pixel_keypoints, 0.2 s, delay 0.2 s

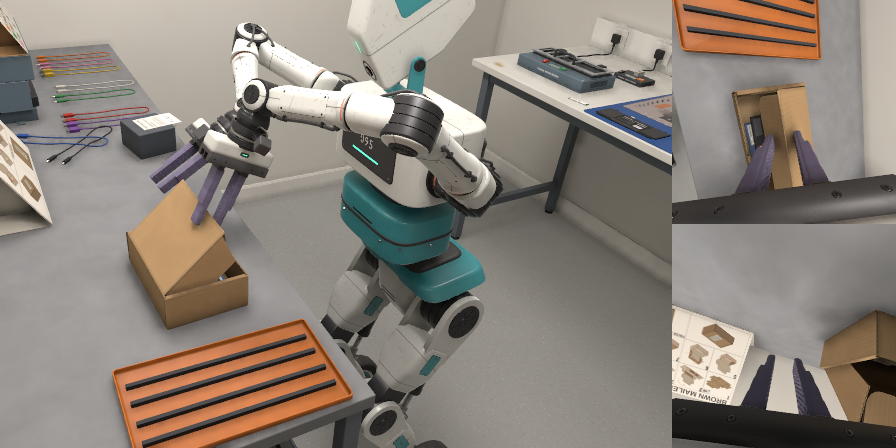R -394 -95 1417, -76 63 -14, 59 59 -55, 30. L -248 -9 1214, -45 85 26, -73 -18 -66, 32. Base. Camera 1708, 8 -84 -54

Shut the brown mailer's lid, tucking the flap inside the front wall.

R358362548311395538323416548 L419442543373506525389519523 B500500500
